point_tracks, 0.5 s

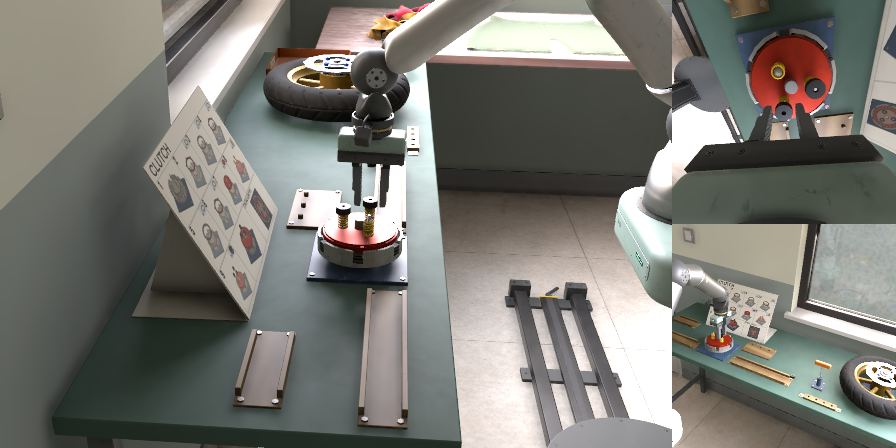R 59 -44 1430, -1 90 45, -99 -7 11, 32. Base. Camera 700, 2 -90 -44
0: (371.5, 131.6, 1.376)
1: (384.5, 198.3, 1.427)
2: (354.3, 196.4, 1.433)
base: (0.000, 0.000, 0.000)

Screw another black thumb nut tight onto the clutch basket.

0: (371.5, 131.7, 1.375)
1: (379.2, 197.7, 1.428)
2: (359.3, 197.2, 1.429)
